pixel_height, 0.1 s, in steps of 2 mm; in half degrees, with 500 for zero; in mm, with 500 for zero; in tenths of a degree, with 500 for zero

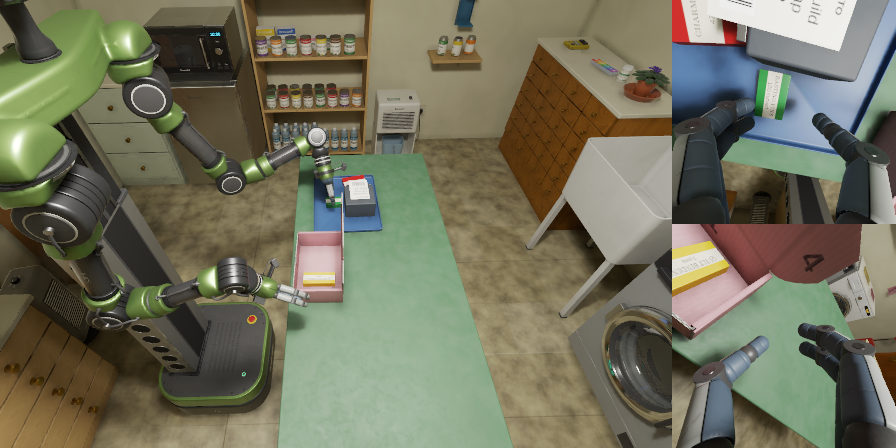R -115 893 510, 82 57 0, 50 -71 -50, 32, tips 0 -25 145, 12 24 147, -12 24 146. L -30 949 1016, 16 99 2, 18 -1 -98, 64, tips 0 41 145, 12 -40 146, -12 -40 146. Base. Camera 1870, -1 74 67, 100 1 0

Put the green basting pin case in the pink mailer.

R299298488500500500499t500500500i500499500m500500500 L333194449500500503501t500500500i500500500m500499500 B500500500
